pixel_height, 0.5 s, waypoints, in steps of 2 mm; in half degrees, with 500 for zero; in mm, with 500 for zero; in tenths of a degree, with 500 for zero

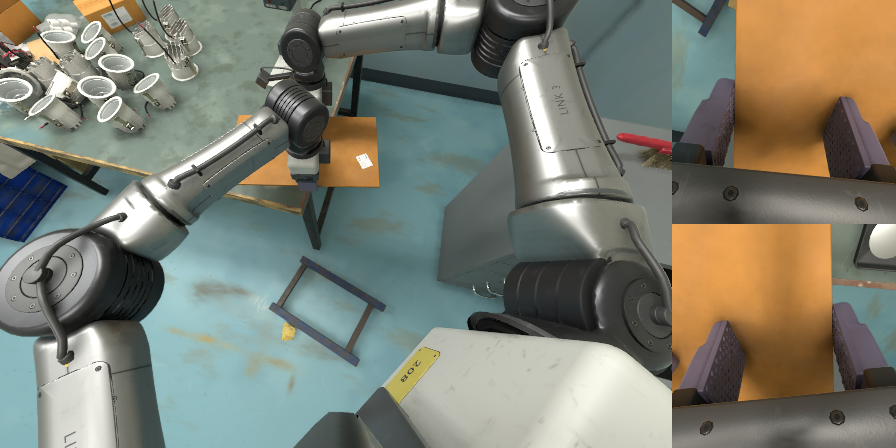R -56 452 438, 0 100 -9, 2 9 100, 65. L -58 452 302, 0 100 9, 2 -9 100, 65. Base. Camera 1345, 0 93 36, 100 0 0

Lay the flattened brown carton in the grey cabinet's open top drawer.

R312124447498500500499 L308168447502500500499 B504493418
